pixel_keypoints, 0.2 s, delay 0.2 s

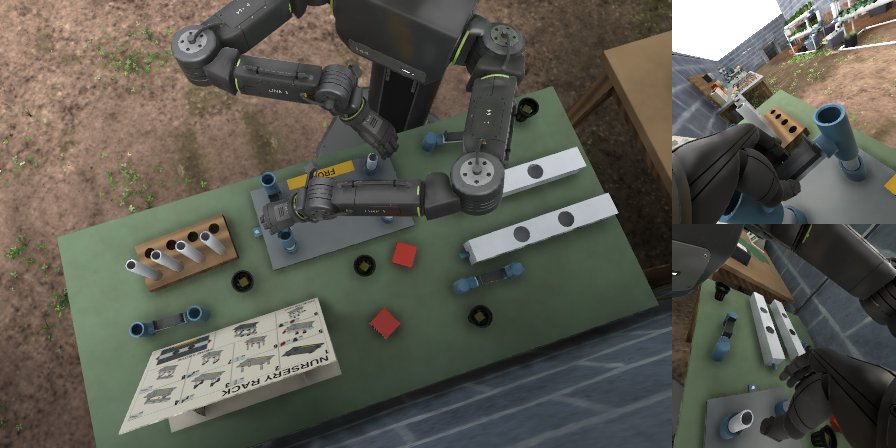R 95 -191 1099, 3 24 97, 89 44 -14, 48, tips 13 9 105, 18 70 106, 3 70 105, -11 70 102, -23 72 91. L -133 -22 1121, -6 12 99, 98 -20 8, 16, tips 13 -24 104, 18 -53 106, 4 -52 105, -10 -51 102, -23 -50 91. Base. Camera 1215, 0 -25 -97

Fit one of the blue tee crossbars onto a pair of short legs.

R543338500527365500554383500t500500500m500500500r500500500l500500500 L440474512448485511439488512t500479492i499513495m500504499r500503499l500500500 B500500500
